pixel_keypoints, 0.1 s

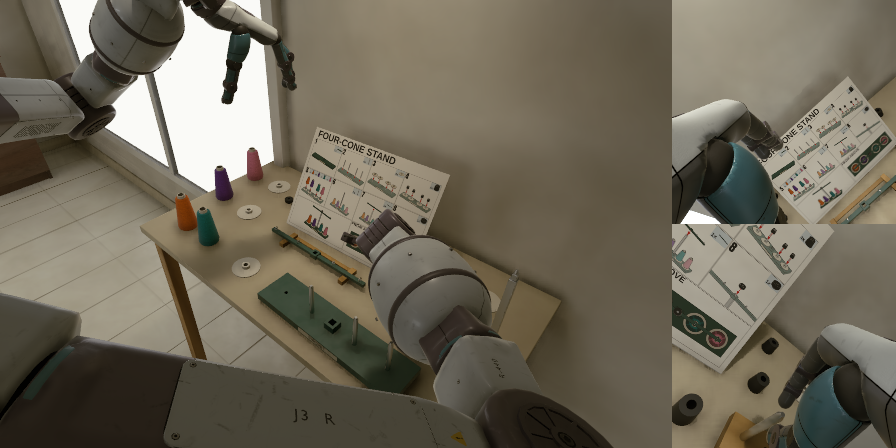R 185 138 929, 16 80 58, 67 -52 53, 10, tips 22 36 152, 23 79 154, 9 54 92. L -155 -276 857, -2 79 61, -79 36 -49, 119, tips 21 14 152, 30 -130 154, 6 -130 154. Base. Camera 789, 1 -79 -61

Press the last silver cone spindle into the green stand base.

R579537510579604512584594508t500506499i501493498m500500498 L417201500 B500500500
